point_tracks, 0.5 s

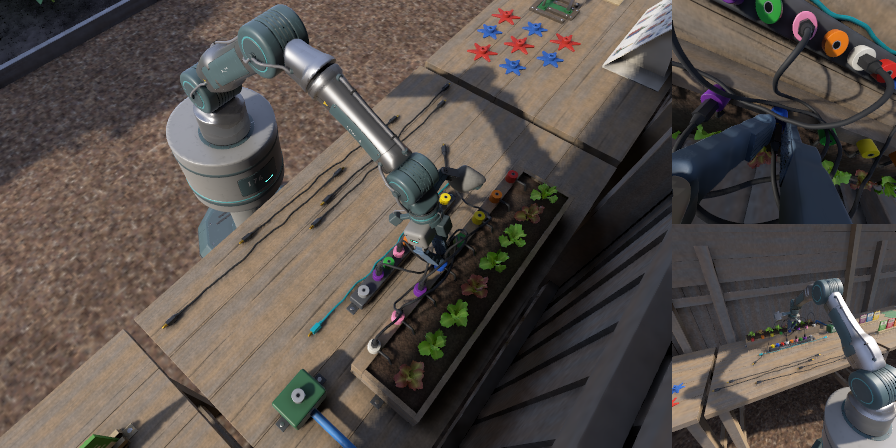R 241 68 966, 39 62 68, 55 -75 37, 13. Base. Camera 987, -1 -51 -86
0: (427.6, 219.9, 0.884)
1: (436.9, 258.1, 0.960)
2: (443.4, 247.0, 0.972)
base: (0.000, 0.000, 0.000)

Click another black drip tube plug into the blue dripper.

0: (426.0, 226.9, 0.905)
1: (434.1, 261.2, 0.986)
2: (438.9, 253.0, 0.995)
